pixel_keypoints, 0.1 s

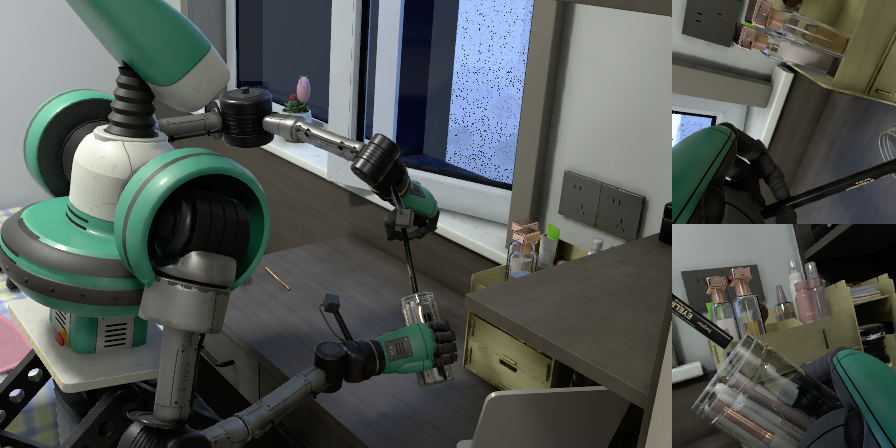R 169 195 1396, 51 10 86, 83 -34 -45, 28, tips 16 20 123, 21 68 124, 5 59 124, -12 64 121, -27 77 108. L 121 26 1412, -21 64 74, -93 11 -36, 0, tips 18 -35 106, 19 -54 108, 7 -44 67, -10 -42 59, -21 -40 54. Base. Camera 781, 3 -93 -37

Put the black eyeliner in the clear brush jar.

R566669500588670498604663502t501528494i500485496m500491496r501493498l500498500 L591477494t500497499i500503498m500500500r500500500l500500500 B500500500
